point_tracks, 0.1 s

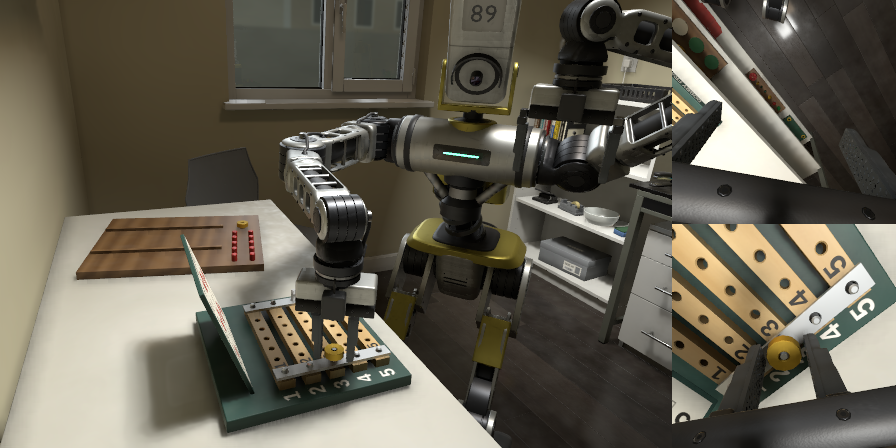R -3 187 717, -4 94 35, 99 8 -11, 37. L 341 -85 737, -4 94 35, 89 19 -40, 110. Base. Camera 486, 4 -94 -35
0: (336.6, 276.5, 0.675)
1: (314.3, 346.8, 0.720)
2: (352.4, 351.0, 0.715)
10: (575.0, 86.3, 0.695)
11: (605.9, 174.0, 0.711)
12: (513.7, 161.7, 0.763)
base: (0.000, 0.000, 0.000)

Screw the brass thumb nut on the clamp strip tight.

0: (336.4, 276.1, 0.676)
1: (326.2, 348.0, 0.719)
2: (340.3, 349.5, 0.716)
